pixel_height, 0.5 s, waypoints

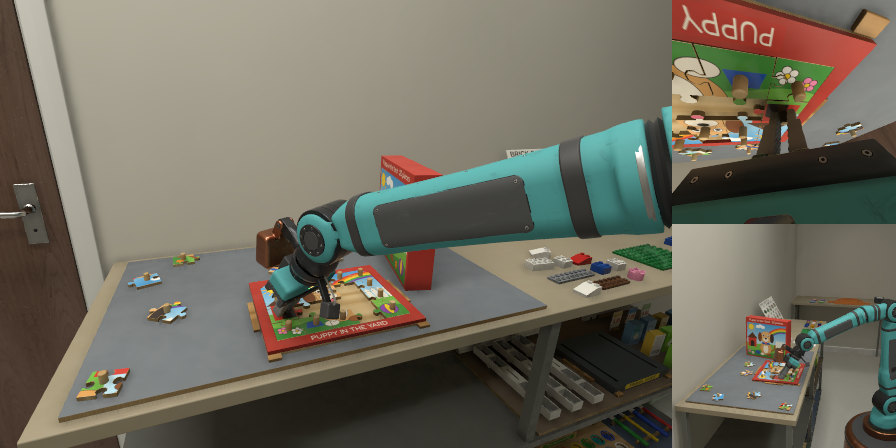R -95 363 593, -41 83 39, -69 0 -72, 10. Camera 400, 0 31 95, 100 -1 0

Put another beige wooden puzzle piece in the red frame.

R283307037501500501518
